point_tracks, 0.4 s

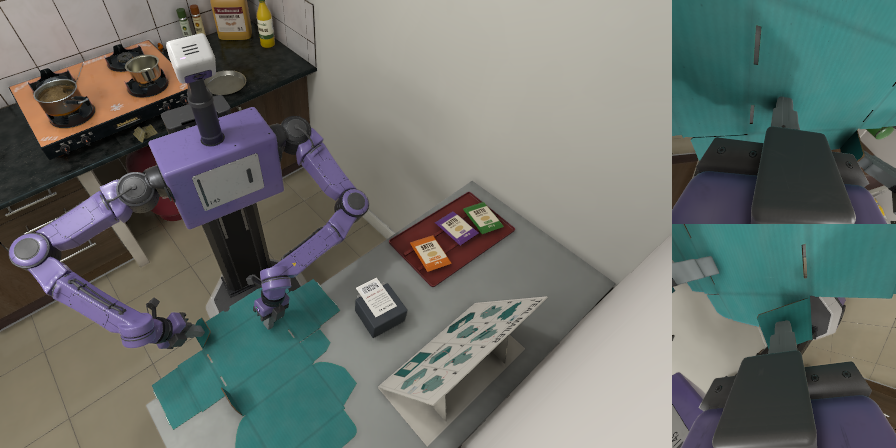R -409 318 1237, 46 23 86, -64 75 14, 0. L -208 307 1288, -20 74 64, -74 32 -59, 0. Base. Camera 1215, -1 -62 -78
0: (164.6, 329.5, 1.134)
1: (199.3, 327.7, 1.236)
2: (195.3, 332.5, 1.238)
10: (271.5, 298.2, 1.211)
11: (264.9, 323.9, 1.282)
12: (270.3, 320.9, 1.294)
base: (0.000, 0.000, 0.000)

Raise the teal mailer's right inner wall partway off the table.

0: (121.6, 360.8, 1.075)
1: (161.8, 356.0, 1.177)
2: (157.7, 361.0, 1.180)
10: (271.9, 301.3, 1.223)
11: (265.6, 326.3, 1.295)
12: (271.0, 323.3, 1.307)
